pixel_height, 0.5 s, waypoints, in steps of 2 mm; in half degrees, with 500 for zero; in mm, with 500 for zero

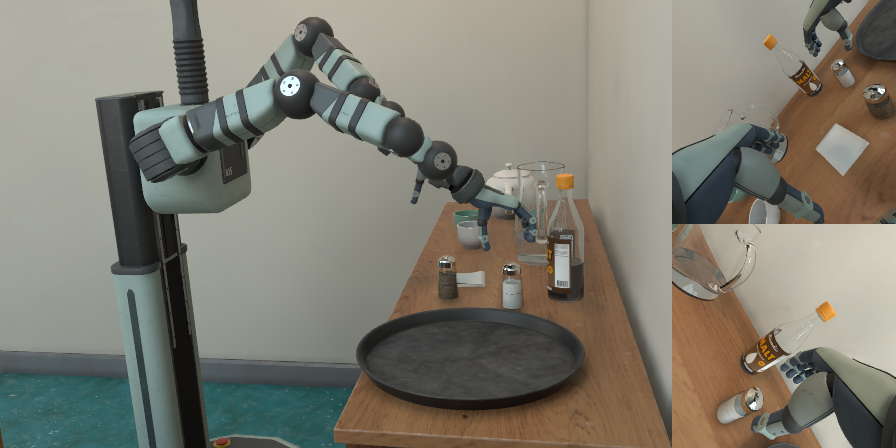R 284 364 1291, 16 99 1, 99 -16 6, 64, tips 13 1 104, 18 77 105, 3 78 105, -10 78 102. L 191 330 1531, 0 100 0, -97 0 25, 81, tips 13 10 103, 18 -89 104, 3 -89 105, -11 -90 102. Camera 1295, -2 23 97, 100 8 0

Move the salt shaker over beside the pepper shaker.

R508239465500500499499t500500500m500500500r500500500 L436198483500500500500
